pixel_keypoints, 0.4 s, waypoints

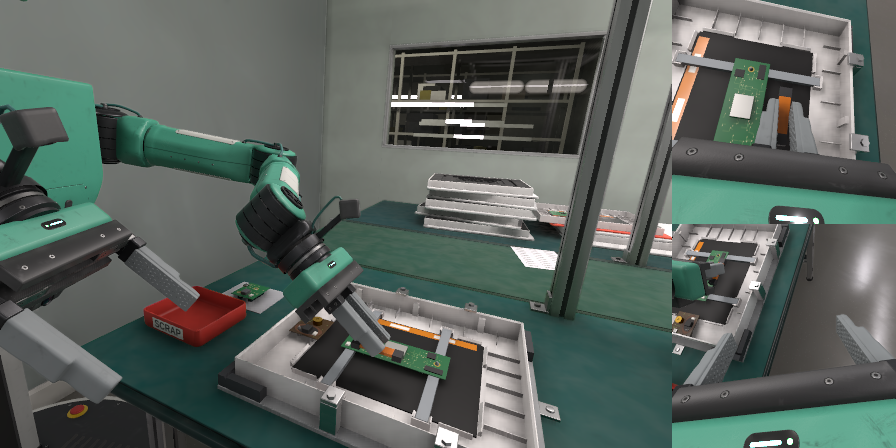R -155 88 282, 74 66 14, -5 26 -96, 110. L 50 146 428, 66 74 -14, -43 21 -88, 13. Base. Camera 308, 5 -97 -25

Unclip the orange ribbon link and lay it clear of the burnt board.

R191513503350601502256736503 L481586493541702504546689479 B500500500
